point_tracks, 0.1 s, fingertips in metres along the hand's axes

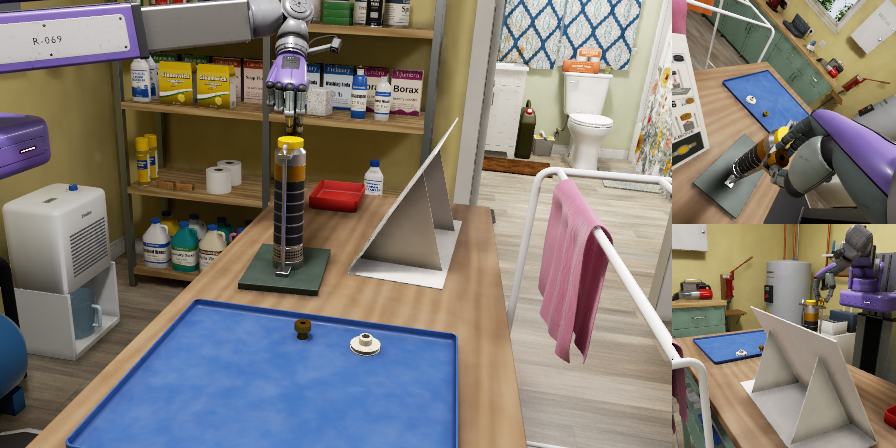R -78 -189 1145, -6 94 34, 0 34 -94, 20, tips 16 30 122, 23 66 122, 6 64 122, -8 30 74, -17 31 66. Base. Camera 503, 5 -94 -34
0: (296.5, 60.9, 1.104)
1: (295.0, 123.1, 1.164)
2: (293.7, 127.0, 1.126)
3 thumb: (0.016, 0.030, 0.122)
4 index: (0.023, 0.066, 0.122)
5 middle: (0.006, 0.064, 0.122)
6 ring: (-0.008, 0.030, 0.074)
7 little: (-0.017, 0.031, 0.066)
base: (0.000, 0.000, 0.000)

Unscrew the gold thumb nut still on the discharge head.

0: (296.1, 60.2, 1.102)
1: (291.9, 123.2, 1.154)
2: (296.7, 125.8, 1.133)
3 thumb: (0.016, 0.046, 0.117)
4 index: (0.023, 0.061, 0.122)
5 middle: (0.006, 0.056, 0.120)
6 ring: (-0.008, 0.029, 0.070)
7 little: (-0.016, 0.031, 0.062)
